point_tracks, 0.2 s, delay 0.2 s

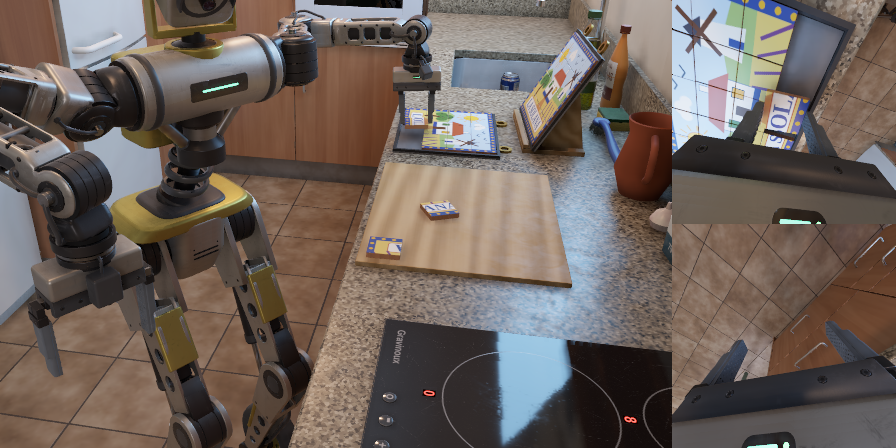R -281 142 817, -1 88 47, 72 -32 62, 110. L 195 -256 1637, 5 89 45, -99 0 10, 55. Base. Camera 584, 1 -88 -47
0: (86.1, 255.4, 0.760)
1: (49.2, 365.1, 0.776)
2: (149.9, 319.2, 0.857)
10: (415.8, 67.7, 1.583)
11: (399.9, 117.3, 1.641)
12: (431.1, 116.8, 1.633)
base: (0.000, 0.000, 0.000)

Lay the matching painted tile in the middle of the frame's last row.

0: (86.1, 255.7, 0.760)
1: (49.2, 365.3, 0.776)
2: (149.9, 319.4, 0.857)
10: (411.3, 66.3, 1.611)
11: (397.1, 114.7, 1.671)
12: (425.2, 114.9, 1.660)
